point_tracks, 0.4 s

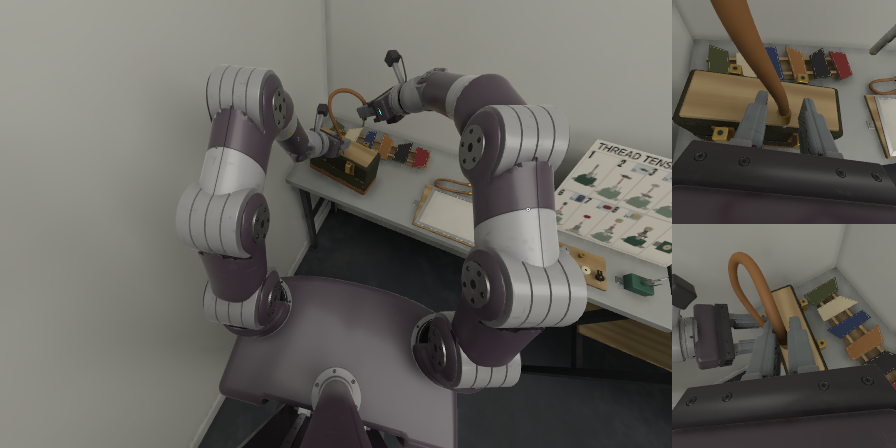R 80 -316 687, -54 -20 82, 71 -62 32, 15. L 16 -267 796, 50 -33 80, 80 53 -29, 36. Base. Camera 802, 0 -47 -89
0: (396.1, 99.9, 0.589)
1: (359.7, 112.1, 0.681)
2: (368.2, 106.1, 0.693)
10: (319.3, 142.3, 0.700)
11: (347.1, 143.7, 0.788)
12: (333.0, 136.1, 0.804)
base: (0.000, 0.000, 0.000)

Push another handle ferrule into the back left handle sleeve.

0: (395.7, 100.4, 0.589)
1: (361.4, 111.0, 0.685)
2: (366.3, 107.6, 0.691)
10: (319.2, 141.6, 0.700)
11: (342.5, 140.6, 0.793)
12: (337.4, 137.9, 0.799)
